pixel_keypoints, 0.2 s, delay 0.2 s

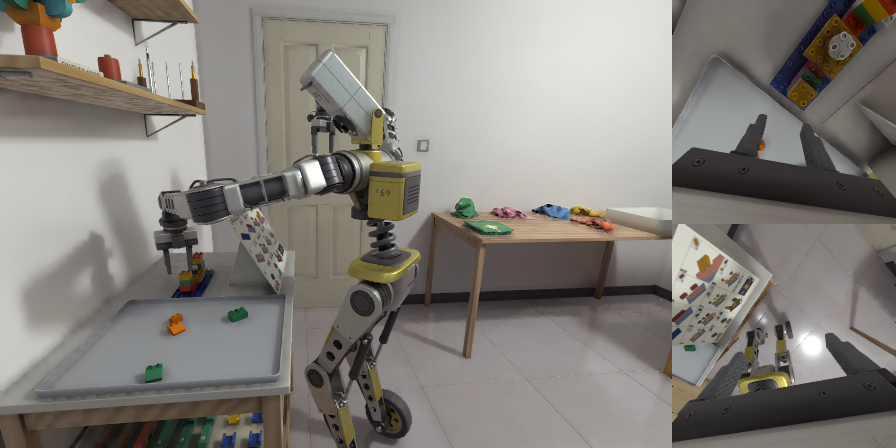R -53 -309 1354, -2 97 25, 54 -20 82, 110. L -481 135 993, -2 97 26, 83 -13 54, 48. Base. Camera 503, 1 -97 -25

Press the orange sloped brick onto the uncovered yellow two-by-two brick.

R487344500 L332525398349581408324591392 B500500500
